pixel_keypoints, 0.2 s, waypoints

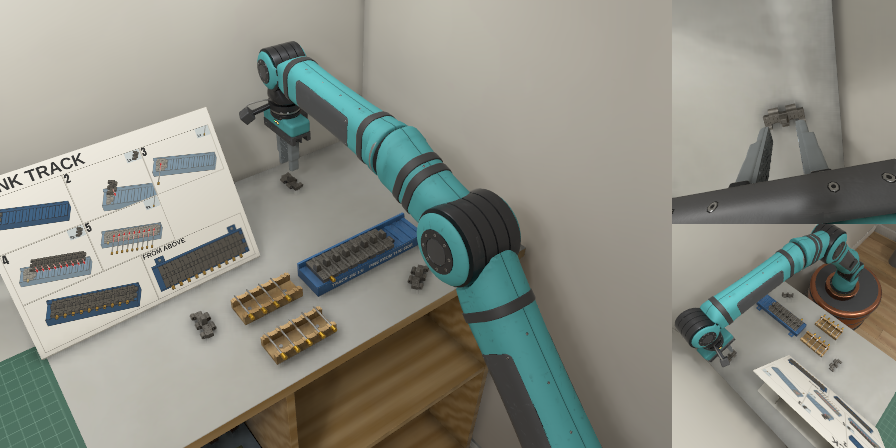R -103 -139 1362, 0 77 64, -60 -51 62, 28. Camera 824, 0 -77 -64

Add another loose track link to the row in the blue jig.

R451351514459427515449415511
